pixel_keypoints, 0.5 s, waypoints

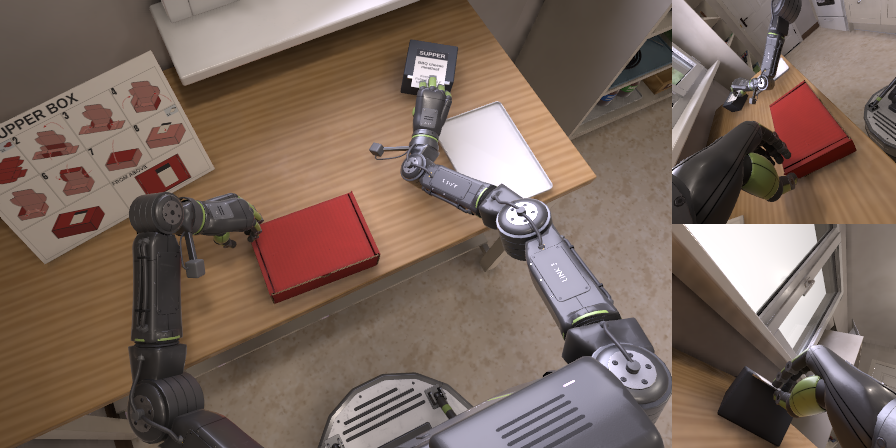R 212 -319 1242, 17 -63 76, 10 -76 -65, 0, tips 15 39 124, 25 52 126, 6 53 125, -10 40 62, -21 39 56. L -184 29 1027, -1 38 92, -89 41 -19, 21, tips 15 -28 125, 21 -65 125, 4 -65 125, -12 -65 121, -28 -68 109. Base. Camera 1885, 1 -38 -92

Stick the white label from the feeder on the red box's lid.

R590315461591287465593274464t501508497i499495498m500498499r500500497l500501498 L394484500396526500414515499t500500500i500500500m500499500r500499500l500500500 B500500500
